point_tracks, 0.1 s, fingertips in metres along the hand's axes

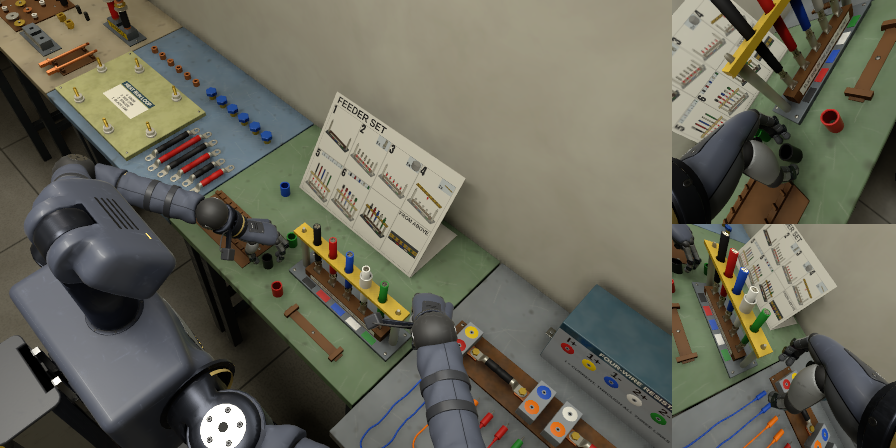R 163 211 1124, 0 60 80, 19 -78 59, 50, tips 15 14 124, 24 79 125, 7 79 125, -10 40 66, -21 39 59. L -174 86 1427, 0 60 80, -97 19 -15, 41, tips 15 -19 125, 24 -75 126, 6 -75 125, -10 -40 66, -21 -40 59. Base. Camera 2027, 0 -60 -80
0: (424.3, 298.7, 1.028)
1: (414.7, 344.2, 1.103)
2: (418.4, 312.9, 1.144)
3 thumb: (0.015, 0.014, 0.124)
4 index: (0.024, 0.079, 0.125)
5 middle: (0.007, 0.079, 0.125)
6 ring: (-0.010, 0.040, 0.066)
7 little: (-0.021, 0.039, 0.059)
10: (261.6, 229.0, 1.331)
11: (254.5, 259.4, 1.422)
12: (278.3, 254.6, 1.431)
13 thumb: (0.015, -0.019, 0.125)
14 index: (0.024, -0.075, 0.126)
15 middle: (0.006, -0.075, 0.125)
16 ring: (-0.010, -0.040, 0.066)
17 little: (-0.021, -0.040, 0.059)
base: (0.000, 0.000, 0.000)

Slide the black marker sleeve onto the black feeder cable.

0: (424.3, 298.8, 1.027)
1: (414.8, 344.3, 1.103)
2: (418.5, 313.0, 1.144)
4 index: (0.024, 0.080, 0.125)
10: (261.5, 229.0, 1.331)
11: (255.7, 259.0, 1.423)
12: (276.8, 254.8, 1.431)
13 thumb: (0.015, -0.025, 0.125)
14 index: (0.024, -0.068, 0.126)
15 middle: (0.006, -0.071, 0.125)
17 little: (-0.022, -0.040, 0.059)
